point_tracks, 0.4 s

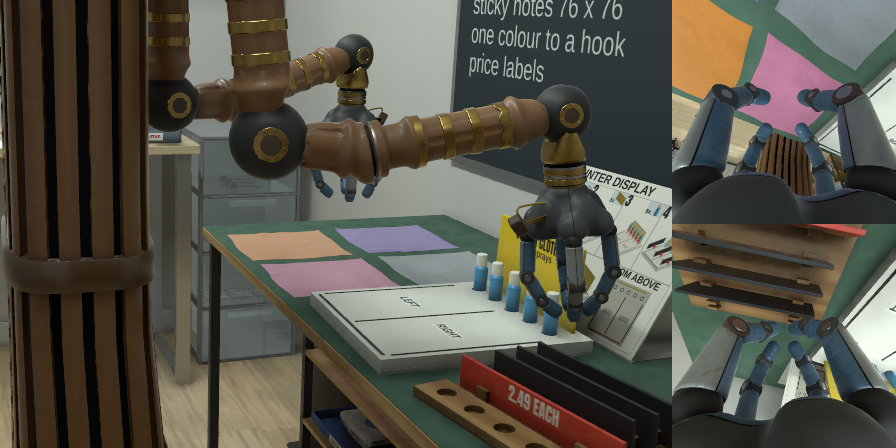R 347 119 1365, 10 97 20, 10 -21 97, 26, tips 0 -23 179, 23 0 179, 0 22 179, -22 0 179. L 25 -73 1959, -4 97 23, 99 2 10, 60, tips 0 40 179, 40 0 179, 0 -40 179, -40 0 179. Base. Camera 548, 4 -97 -23
0: (566.6, 224.5, 1.340)
1: (572.8, 308.5, 1.342)
2: (568.3, 299.3, 1.387)
3: (0.000, -0.023, 0.179)
4: (0.023, 0.000, 0.179)
5: (0.000, 0.022, 0.179)
6: (-0.022, 0.000, 0.179)
10: (349.2, 132.2, 1.932)
11: (365.5, 189.1, 1.963)
12: (327.9, 188.3, 1.955)
13: (0.000, 0.040, 0.179)
14: (0.040, 0.000, 0.179)
15: (0.000, -0.040, 0.179)
16: (-0.040, 0.000, 0.179)
base: (0.000, 0.000, 0.000)

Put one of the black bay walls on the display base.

0: (601.2, 240.5, 1.289)
1: (593.7, 327.6, 1.294)
2: (593.1, 317.6, 1.337)
6: (-0.023, 0.000, 0.179)
10: (349.3, 132.2, 1.932)
11: (365.7, 189.1, 1.963)
12: (328.0, 188.3, 1.955)
